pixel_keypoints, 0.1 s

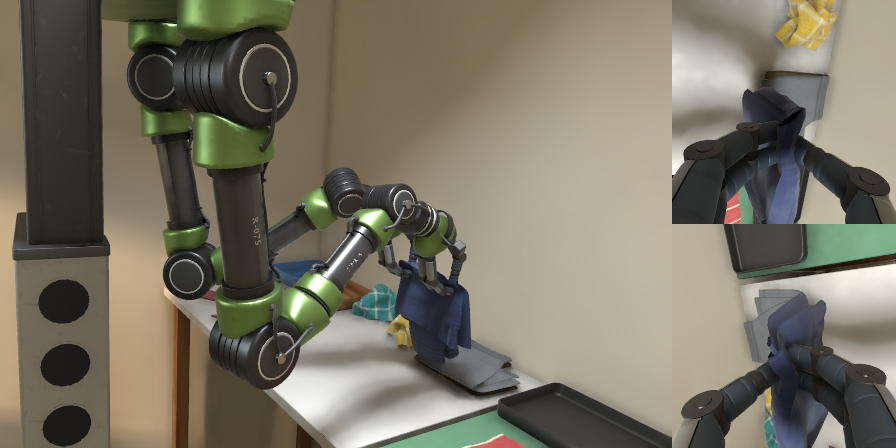R 220 116 1177, 32 83 46, -78 51 -36, 3, tips 0 -8 144, 12 11 146, -12 12 146. L 151 92 1277, 35 84 41, 76 -51 39, 2, tips 0 10 144, 12 -9 145, -12 -9 146. Base. Camera 1376, 6 -98 -20

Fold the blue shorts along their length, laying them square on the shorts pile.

R605514511625581512619589514t500526484i500481490m500478490 L561494510584558511578565513t500476487i500518491m500520491
